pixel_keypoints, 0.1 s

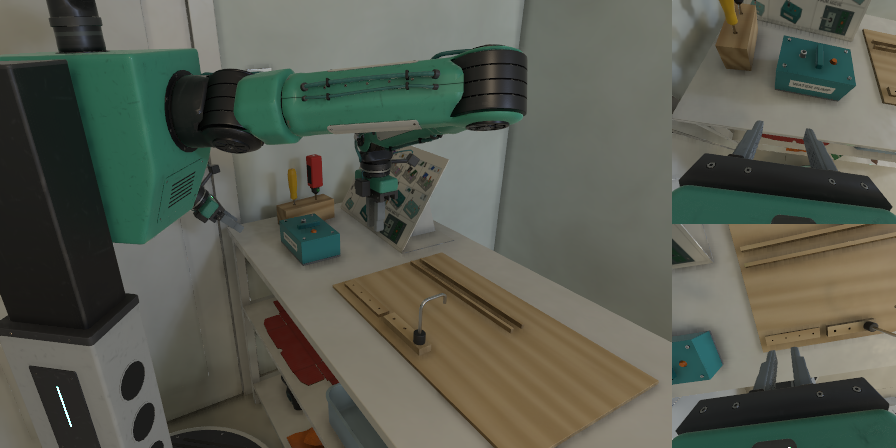R 92 -1 1047, 3 92 39, 47 33 -82, 21. L -289 -1 1285, 64 52 57, 45 35 -82, 60. Base. Camera 610, -3 -92 -40

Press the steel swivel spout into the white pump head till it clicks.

R550444444544515447555525445 L366464500 B500500500
